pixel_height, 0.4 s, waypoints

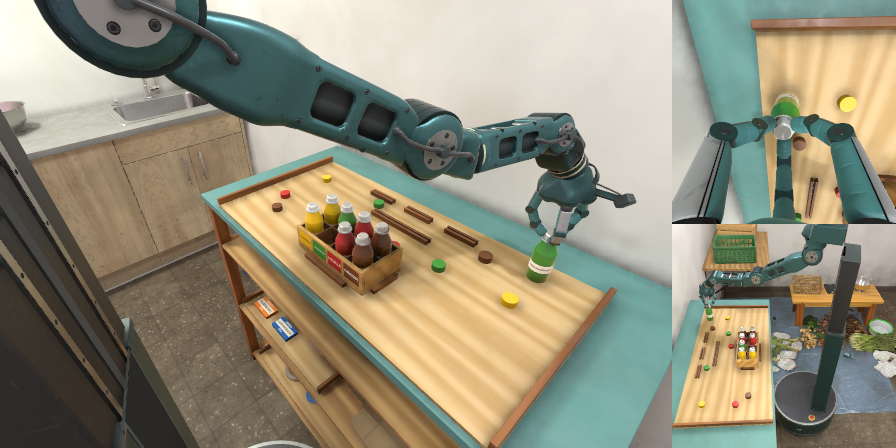R 427 446 586, 8 100 4, -98 9 -17, 20, tips 0 -20 152, 15 9 152, -15 9 152. Base. Camera 577, -2 57 82, 100 4 0

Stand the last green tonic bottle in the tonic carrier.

R542226146500500500486t500511496i488493494m512493494 B500500500
